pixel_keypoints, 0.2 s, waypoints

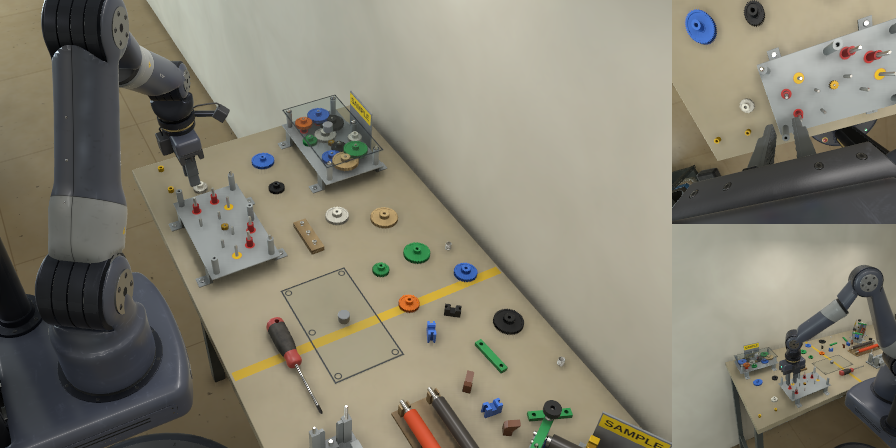R -289 -98 1506, 6 71 70, 44 61 -65, 26. Base. Camera 1907, -1 -72 -70

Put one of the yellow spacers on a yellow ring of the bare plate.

R331346526339407524346426525 B500500500
